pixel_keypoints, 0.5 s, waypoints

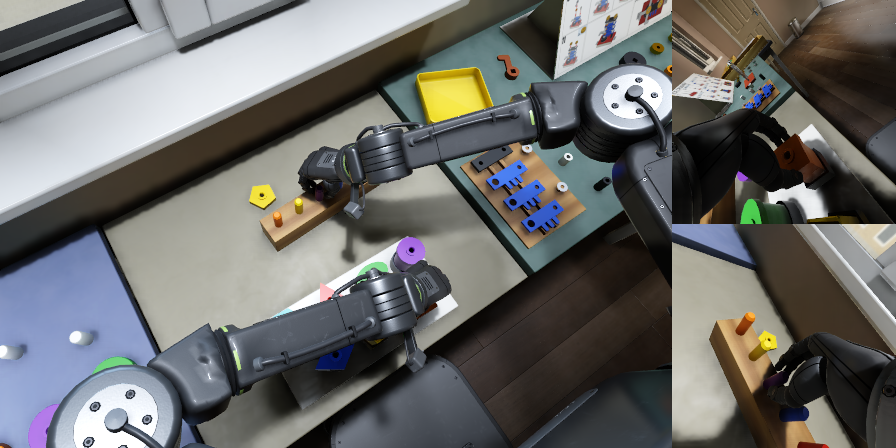R -31 -62 762, -5 37 93, -89 -44 13, 20, tips 13 23 105, 20 56 106, 5 56 105, -8 34 55, -18 33 50. L 140 125 684, -3 36 93, -85 48 -21, 38, tips 11 -12 104, 20 -62 105, 6 -63 105, -8 -36 47, -18 -35 43. Base. Camera 1535, 5 -37 -93

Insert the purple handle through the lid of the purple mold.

R483397500487452502478445498t500504500i500495500m500490500r500499500l500500499 L602587496566626495598596497t500504500i500495500m500495500r500500500l500500500 B500499500
